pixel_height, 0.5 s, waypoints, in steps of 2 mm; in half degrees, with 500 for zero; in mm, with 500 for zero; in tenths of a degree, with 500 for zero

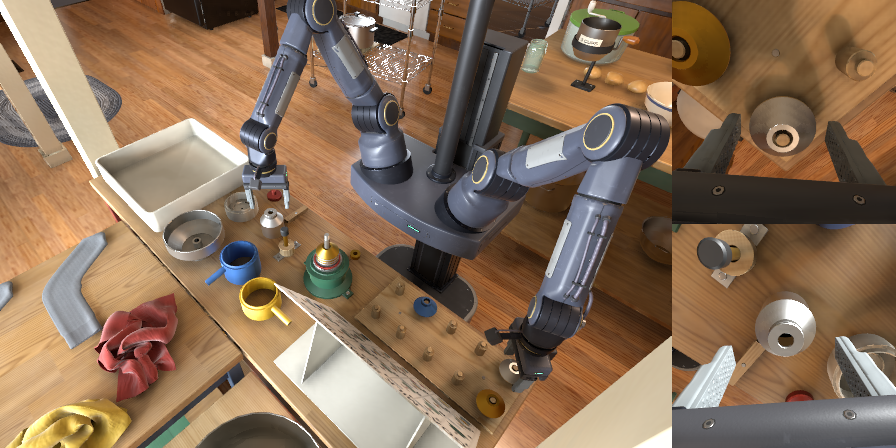R -187 779 824, 0 100 0, -100 0 0, 86. L 384 850 379, 0 100 0, 8 0 100, 72. Base. Camera 1670, 0 72 69, 100 0 0

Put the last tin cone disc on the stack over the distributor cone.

R269202446500500500500 L513368408500500500482 B500500500
